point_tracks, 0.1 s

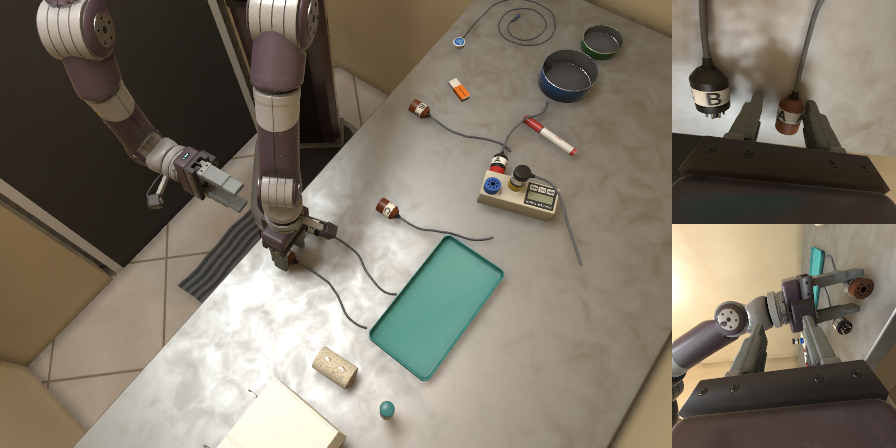R -188 -53 951, 86 46 -23, -3 49 87, 48. L -95 59 1035, -1 54 84, -50 73 -47, 52. Camera 975, -8 -42 -91
0: (185.7, 167.5, 0.979)
1: (232.8, 185.1, 0.922)
2: (238.1, 204.4, 0.981)
10: (284.1, 219.9, 0.934)
11: (279.1, 265.2, 1.018)
12: (298.0, 238.8, 1.052)

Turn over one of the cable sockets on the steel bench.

0: (185.6, 167.2, 0.979)
1: (232.8, 184.8, 0.922)
2: (238.0, 204.2, 0.981)
10: (283.6, 219.0, 0.932)
11: (278.7, 264.5, 1.016)
12: (297.7, 238.1, 1.050)
